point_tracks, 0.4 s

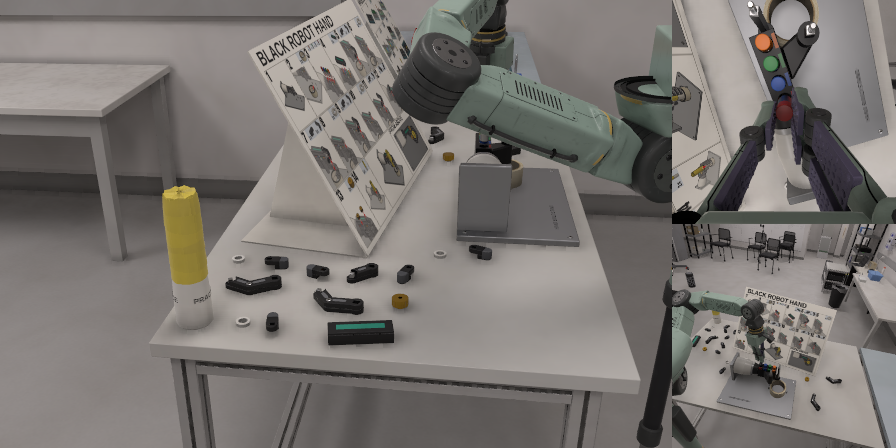R 282 -208 1408, 9 82 57, 87 21 -44, 14. Base. Camera 609, -2 -90 -43
0: (485.8, 52.9, 1.340)
1: (475.9, 111.8, 1.415)
2: (493.0, 114.3, 1.401)
base: (0.000, 0.000, 0.000)

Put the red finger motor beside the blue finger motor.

0: (485.8, 69.1, 1.351)
1: (478.6, 127.1, 1.424)
2: (488.7, 128.8, 1.415)
